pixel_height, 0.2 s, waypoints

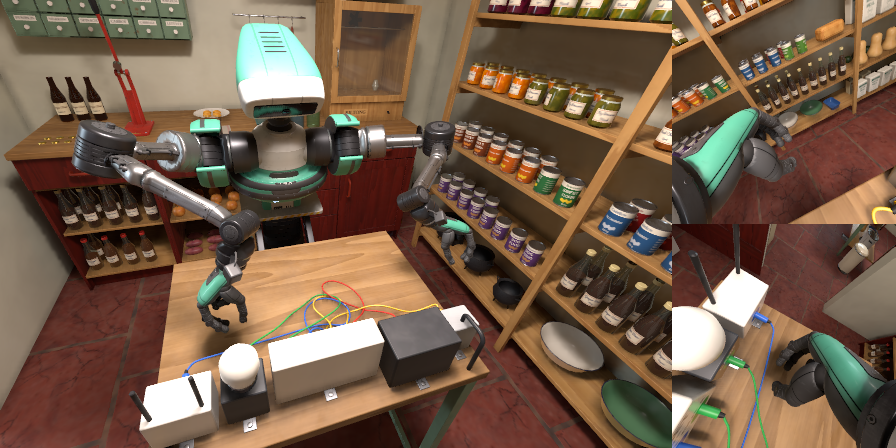R -190 561 416, 32 94 -6, -93 30 -23, 24, tips 15 27 124, 24 65 125, 6 66 125, -10 40 66, -21 39 59. L 365 550 637, 25 94 -25, -95 19 -24, 23, tips 15 -27 125, 24 -66 126, 6 -66 125, -10 -40 66, -21 -39 59. Base. Camera 658, 3 58 81, 100 -5 0

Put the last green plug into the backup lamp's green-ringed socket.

R232296117490502510501t500499500i500500500m500500500r500501500l500500500 L457257108500500500501t500500500i500500500m500500500l500500499 B500500500
